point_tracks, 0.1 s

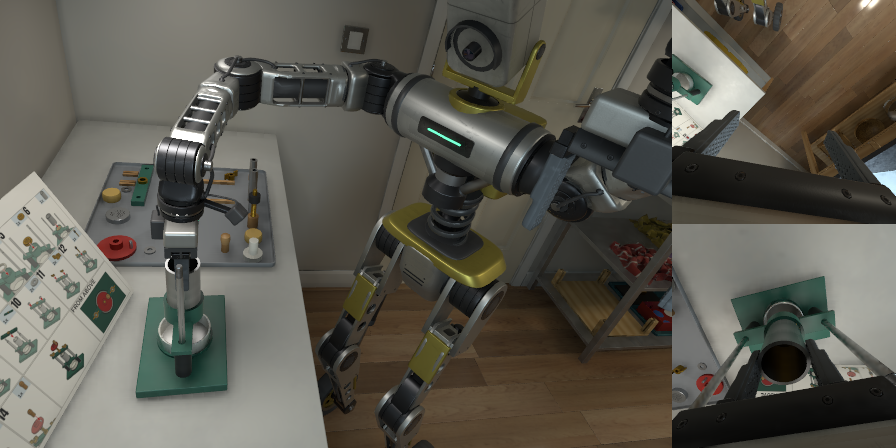R -257 78 769, -18 80 57, 21 59 -78, 55. L 224 23 388, -17 80 57, 67 52 -53, 110. Base. Camera 739, 17 -80 -57
0: (181.1, 211.1, 0.701)
1: (183.1, 255.1, 0.798)
2: (181.0, 285.3, 0.739)
10: (684.1, 117.9, 0.319)
11: (681.0, 295.9, 0.354)
12: (530.0, 211.3, 0.423)
base: (0.000, 0.000, 0.000)

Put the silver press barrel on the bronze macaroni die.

0: (181.5, 211.4, 0.700)
1: (183.5, 253.6, 0.801)
2: (181.1, 287.8, 0.735)
10: (684.6, 117.6, 0.320)
11: (681.4, 295.7, 0.354)
12: (530.4, 211.1, 0.423)
